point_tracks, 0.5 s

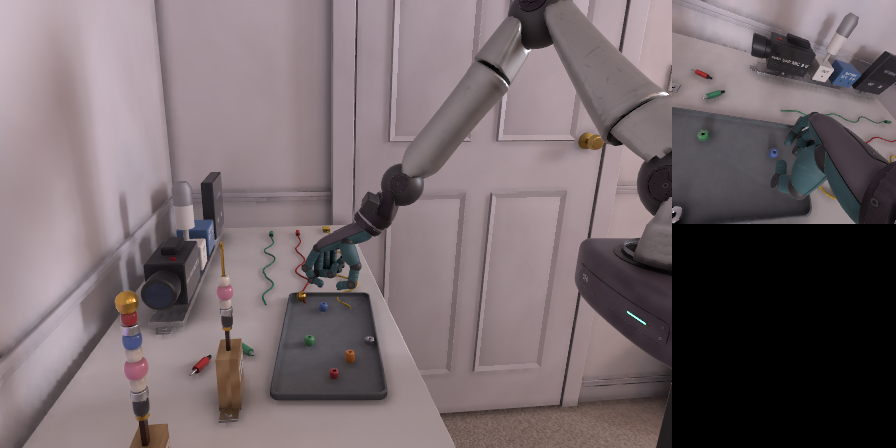R -12 124 853, -9 99 4, -94 -10 34, 13, tips 17 27 107, 17 67 108, 6 43 74, -10 40 66, -21 39 59. Base. Camera 401, 0 -96 -28
0: (334.8, 225.4, 0.848)
1: (337.2, 290.7, 0.847)
2: (320.6, 288.0, 0.858)
3: (0.017, 0.027, 0.107)
4: (0.017, 0.067, 0.108)
5: (0.006, 0.043, 0.074)
6: (-0.010, 0.040, 0.066)
7: (-0.021, 0.039, 0.059)
base: (0.000, 0.000, 0.000)

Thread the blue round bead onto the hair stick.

0: (334.0, 230.7, 0.850)
1: (336.2, 295.8, 0.849)
2: (320.0, 293.2, 0.860)
6: (-0.010, 0.040, 0.065)
